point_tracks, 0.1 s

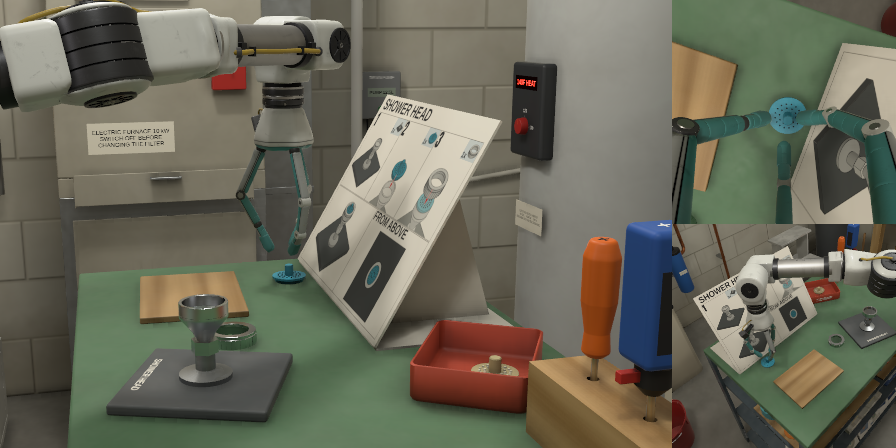R -75 30 1323, 0 98 22, 100 0 2, 30, tips 0 -22 199, 19 11 200, -19 11 200. Camera 1212, 0 -98 -22
0: (283.1, 162.8, 1.296)
1: (267.1, 243.1, 1.322)
2: (301.2, 242.9, 1.323)
3: (0.000, -0.022, 0.199)
4: (0.019, 0.011, 0.200)
5: (-0.019, 0.011, 0.200)

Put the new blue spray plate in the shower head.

0: (286.4, 164.8, 1.300)
1: (270.6, 245.3, 1.323)
2: (304.8, 244.4, 1.328)
